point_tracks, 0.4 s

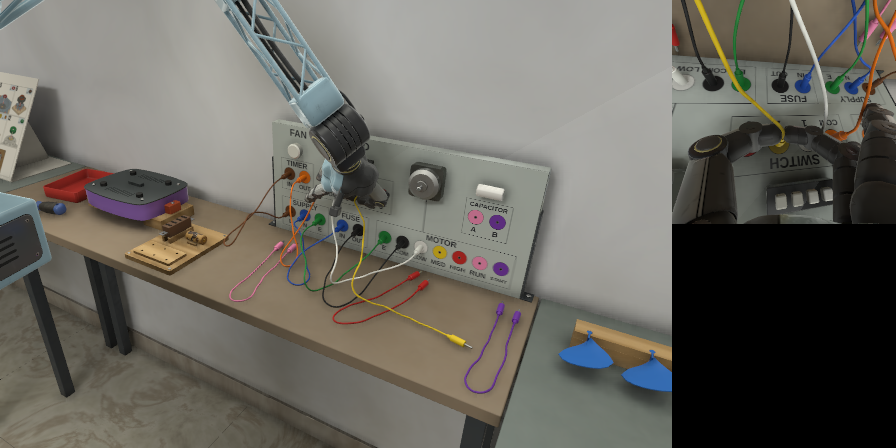R 48 -56 1099, 15 37 92, -92 -29 27, 0, tips 0 -14 155, 30 108 170, 0 9 157, -30 104 172. Camera 601, 2 -89 -45
0: (349.4, 174.6, 0.989)
1: (359.9, 199.8, 1.096)
2: (351.8, 197.3, 1.102)
3: (0.000, -0.014, 0.155)
4: (0.030, 0.108, 0.170)
5: (0.000, 0.009, 0.157)
6: (-0.030, 0.104, 0.172)

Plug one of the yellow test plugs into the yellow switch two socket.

0: (349.6, 173.4, 0.989)
1: (365.9, 200.7, 1.092)
2: (345.9, 194.7, 1.105)
3: (0.000, -0.026, 0.158)
4: (0.030, 0.124, 0.157)
5: (0.000, 0.027, 0.161)
6: (-0.030, 0.124, 0.157)
